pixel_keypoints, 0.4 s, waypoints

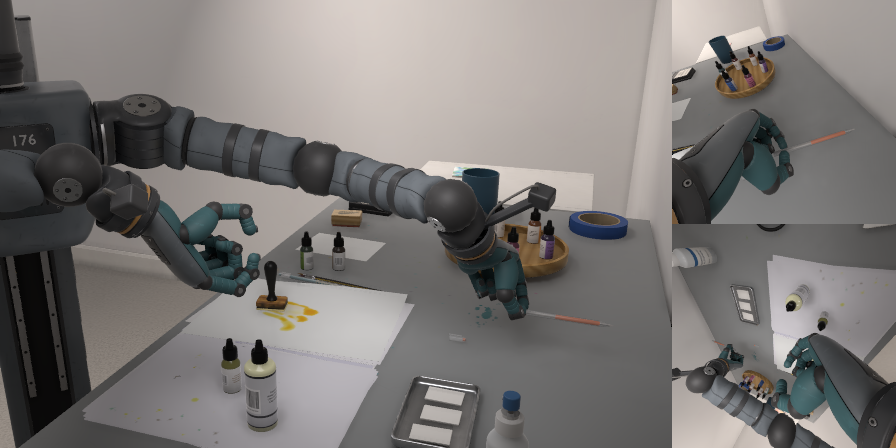R -89 21 779, 82 -18 54, 6 97 22, 10, tips 17 29 106, 18 65 108, 6 44 75, -10 40 66, -21 39 59. L 254 125 911, 37 92 14, -32 26 -91, 0, tips 17 -36 106, 20 -53 108, 7 -44 68, -10 -41 61, -21 -38 54. Camera 470, 0 -95 -33

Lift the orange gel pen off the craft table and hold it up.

R336554519431491510435533513t500500500i500500499m500500500r500500499l500500500 L629425496649557470653554474t502489495i502512492m500500500r500500500l500500500
